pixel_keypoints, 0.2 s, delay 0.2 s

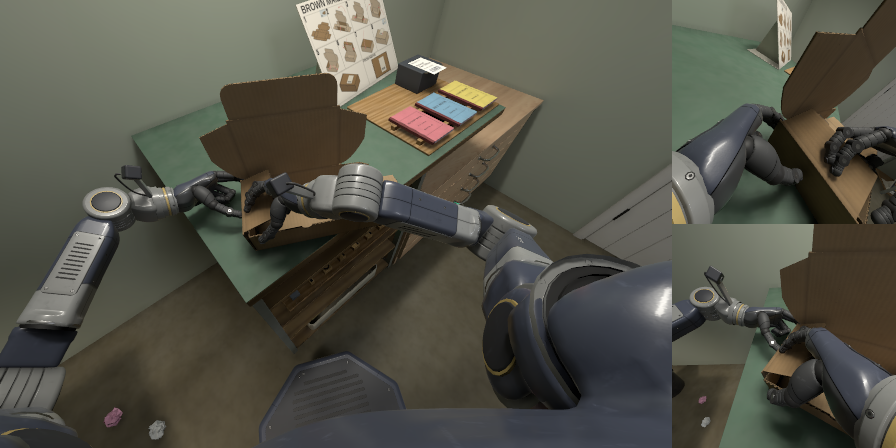R -155 -4 497, -62 62 48, -42 -78 46, 68, tips 15 9 125, 25 84 125, 20 98 121, -9 40 62, -22 39 57. L -213 -59 576, 91 32 27, -11 81 -58, 75, tips 15 -3 124, 23 -93 125, 6 -92 125, -10 -40 66, -21 -39 60. Base. Head -14 54. Camera 1299, 0 -59 -81

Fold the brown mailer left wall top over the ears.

R452428520427515516416475507t500497500i499504500m485483506r499500505l500500503 L354431509402481512414440504t500500501i501513501m500503500r500500500l500500500 B500500500 E501500
